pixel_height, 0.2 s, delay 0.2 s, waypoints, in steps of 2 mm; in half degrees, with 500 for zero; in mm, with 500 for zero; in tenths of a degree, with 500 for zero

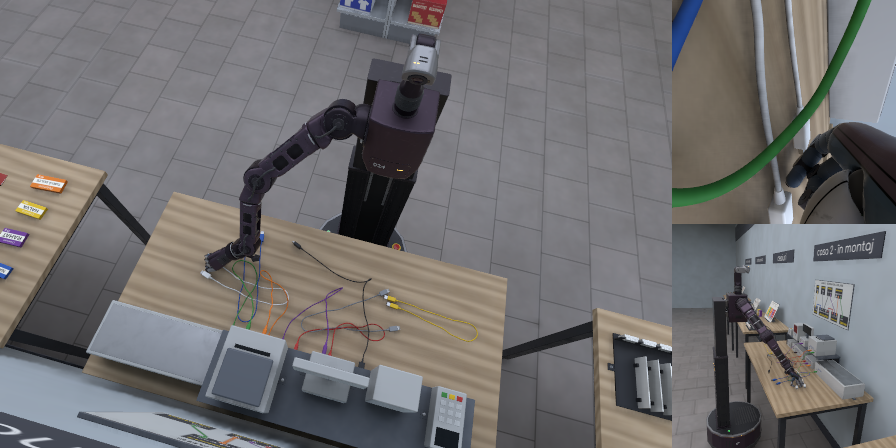R -372 1407 512, -58 70 43, -59 0 -80, 19, tips 14 17 90, 14 61 91, 6 36 62, -8 34 55, -18 33 50. Base. Camera 2210, 5 90 43, 100 -6 0

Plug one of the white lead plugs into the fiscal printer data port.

R212258401501499500493t500505500i500495500m500500500r500501499l500500500 B500500500
